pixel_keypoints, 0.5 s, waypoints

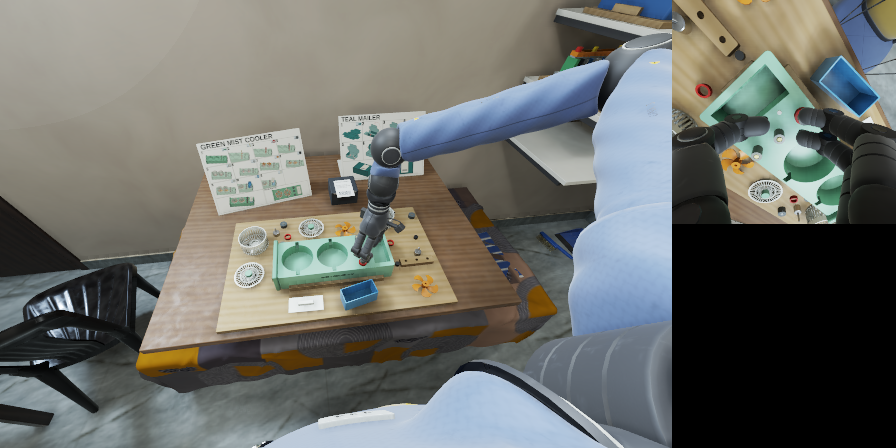R 110 85 842, -4 73 69, -58 54 -61, 32, tips 0 -28 159, 15 26 160, -15 26 160. Base. Head -18 47. Camera 1599, 0 -68 -73

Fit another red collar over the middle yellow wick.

R547484539541514543542534530t500500500i500501500m500500500 B500500500
